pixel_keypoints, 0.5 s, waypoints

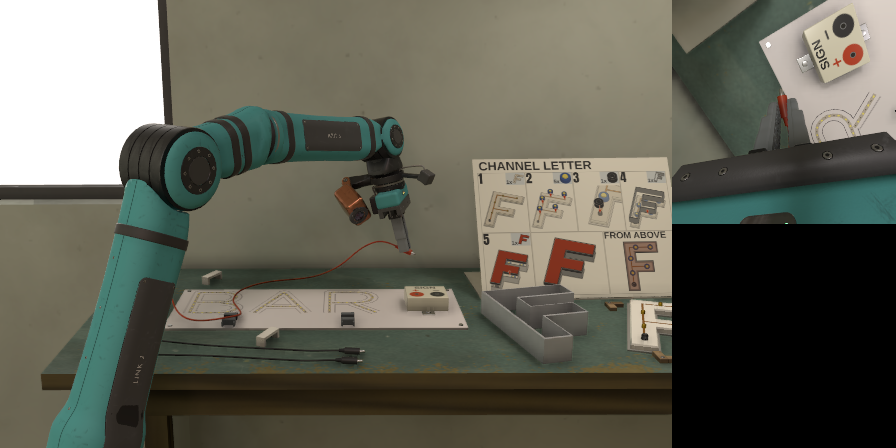R 141 43 1632, 25 95 18, -25 24 -94, 10. Camera 533, 0 -97 -24

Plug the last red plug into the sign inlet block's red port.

R596468435579544455572546462
